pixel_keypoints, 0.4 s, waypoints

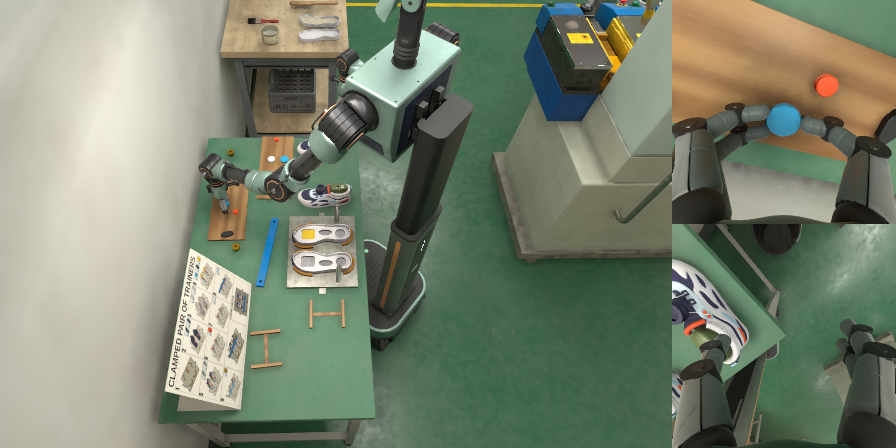R 40 -496 1897, -1 54 84, 58 -68 45, 121, tips 0 -70 147, 12 69 147, -12 68 147. L -438 -74 1755, -2 55 84, 29 81 -52, 29, tips 0 25 129, 12 -22 130, -12 -22 130. Base. Camera 2323, 2 -54 -84

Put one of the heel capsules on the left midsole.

R497275523495322523500296520t500513500i500482500m500482500 L388430464394465468393454464t500497499i500502499m500502499 B500500500
